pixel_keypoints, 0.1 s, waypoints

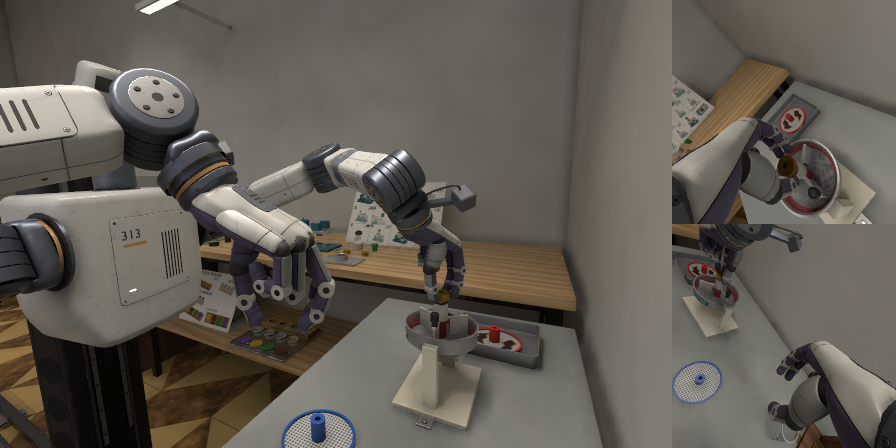R -57 93 342, 4 99 15, 99 -2 -10, 39, tips 15 20 124, 24 74 125, 6 74 125, -10 40 66, -22 39 59. L 183 116 571, 5 99 14, -76 13 -64, 33, tips 15 -23 125, 24 -70 125, 6 -70 125, -10 -41 65, -21 -39 59. Base. Camera 393, -4 -99 -15

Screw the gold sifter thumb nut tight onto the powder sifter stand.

R436459500415632502475631500t500500500i500500500m500500500r500500499l501500499 L603497498602606496604594504t500494500i499505500m500505500r500500500l500500500 B500500500
